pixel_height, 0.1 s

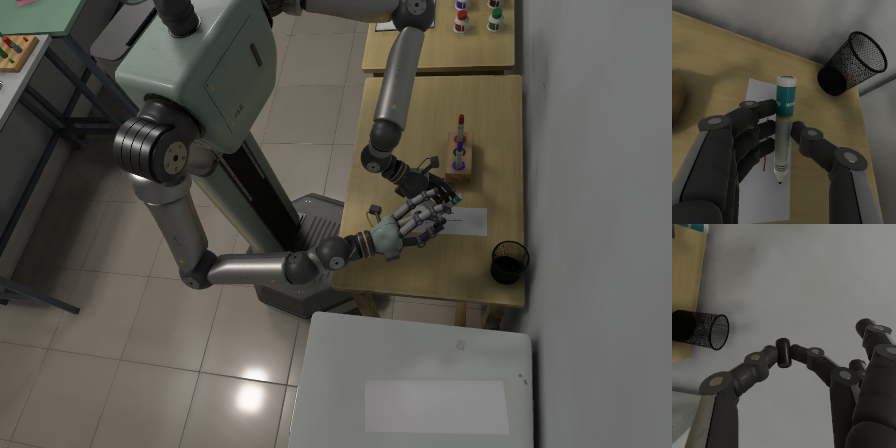R 42 932 454, 97 7 25, 1 -97 23, 8, tips 0 -14 144, 23 77 145, 0 12 146, -23 77 145. L 79 1097 586, 71 63 -31, -14 -30 -94, 10, tips 0 14 145, 23 -14 146, 0 -14 146, -23 -14 146. Base. Camera 1180, -17 88 45, 98 19 0

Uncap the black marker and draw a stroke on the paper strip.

R435223247500500500492t500526485i500500500m500461474r500500500 L446206075500500500490t500472484i500516493m500516494r500515494 B500500500
